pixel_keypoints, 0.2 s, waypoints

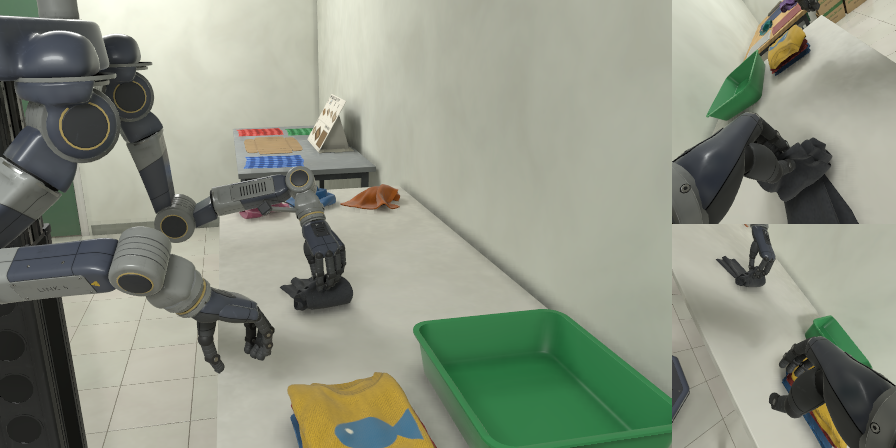R -154 201 877, 8 93 37, 74 -30 60, 41, tips 15 19 124, 21 75 125, 4 75 125, -12 76 122, -27 78 110. L -36 135 1268, 5 97 25, -42 -21 88, 4, tips 15 -34 125, 20 -54 126, 3 -51 127, -13 -48 122, -27 -49 109. Base. Camera 1377, -1 -95 -31

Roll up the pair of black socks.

R387591500381709498416681502t500500500m500500500r500500500l500500500 L478505507481582501483585505t503473490i500515494m502510495r500500499l500500500 B500500500
